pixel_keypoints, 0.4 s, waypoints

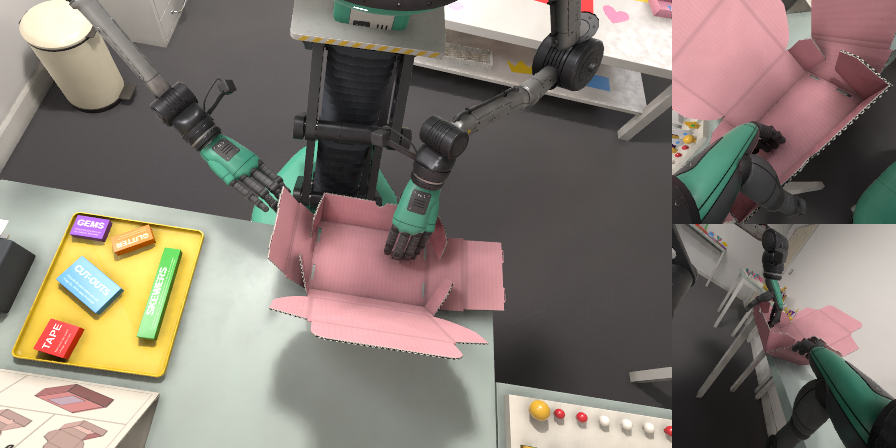R -151 -64 822, 23 62 75, 77 35 -53, 96, tips 15 -36 107, 21 128 108, 4 132 108, -12 131 104, -31 125 83. L 123 10 831, -6 33 94, 29 -90 33, 85, tips 15 3 124, 21 -97 126, 4 -96 125, -13 -97 122, -28 -98 106. Base. Camera 1524, 10 -42 -90

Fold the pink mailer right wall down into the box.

R399384495405439495444466496t500500500i500502498m500498500l500500500 L572476507566470507552543508t501500500i500500500m500494501r500500500l500500499 B500500500
